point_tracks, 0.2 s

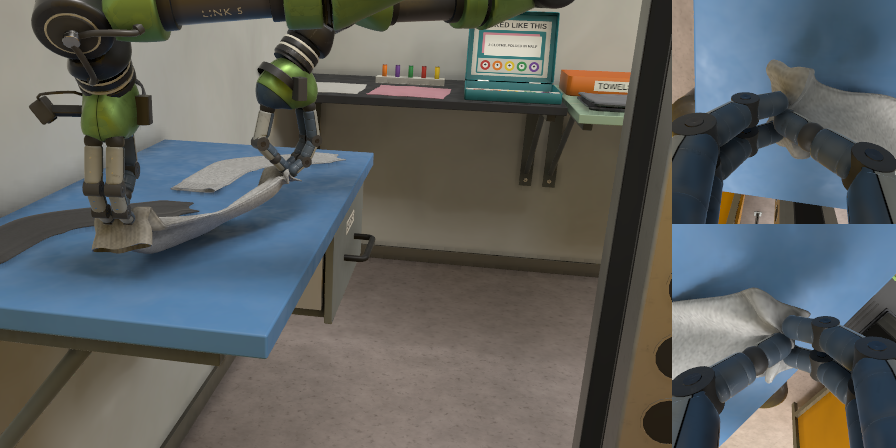R -73 -84 1009, -3 95 32, 84 -15 52, 0, tips 0 -4 140, 12 7 144, -12 6 143. L -246 -14 785, -3 95 32, 4 -31 95, 0, tips 0 2 139, 12 -6 144, -12 -6 144. Base. Camera 1127, 3 -95 -32
0: (285.8, 82.0, 0.971)
1: (279.0, 166.1, 1.004)
2: (291.1, 164.7, 1.014)
3: (0.000, -0.004, 0.140)
4: (0.012, 0.007, 0.144)
5: (-0.012, 0.006, 0.143)
10: (111.2, 104.6, 0.747)
11: (121.4, 208.1, 0.795)
12: (115.4, 213.3, 0.776)
13: (0.000, 0.002, 0.139)
14: (0.012, -0.006, 0.144)
15: (-0.012, -0.006, 0.144)
base: (0.000, 0.000, 0.000)

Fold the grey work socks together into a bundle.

0: (285.5, 61.2, 0.962)
1: (279.0, 146.7, 0.995)
2: (291.2, 145.4, 1.006)
3: (0.000, 0.016, 0.128)
4: (0.012, -0.012, 0.135)
5: (-0.012, -0.011, 0.135)
10: (107.4, 78.0, 0.738)
11: (118.9, 184.2, 0.786)
12: (112.8, 189.0, 0.767)
13: (0.000, -0.017, 0.127)
14: (0.012, 0.012, 0.134)
15: (-0.012, 0.013, 0.134)
